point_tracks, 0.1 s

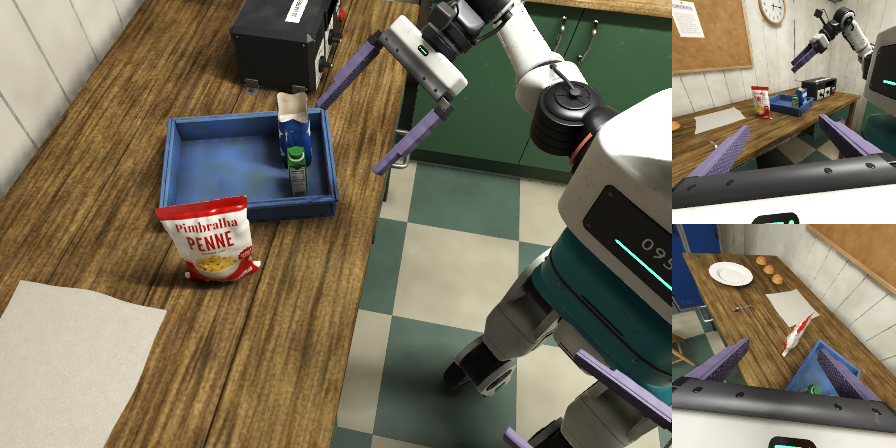R 25 -135 788, -68 66 31, -59 -75 29, 128. L 263 214 648, -64 -52 56, 75 -59 30, 128. Camera 1786, 0 -57 -82
0: (410.7, 71.9, 0.750)
1: (382.8, 168.2, 0.766)
2: (323.0, 98.5, 0.810)
10: (644.8, 475.5, 0.581)
11: (586.0, 357.7, 0.671)
12: (510.6, 441.6, 0.626)

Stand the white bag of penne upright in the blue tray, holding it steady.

0: (378.9, 87.0, 0.755)
1: (342.7, 179.4, 0.766)
2: (295.5, 106.9, 0.821)
10: (644.6, 475.7, 0.581)
11: (585.9, 357.8, 0.671)
12: (510.4, 441.7, 0.626)
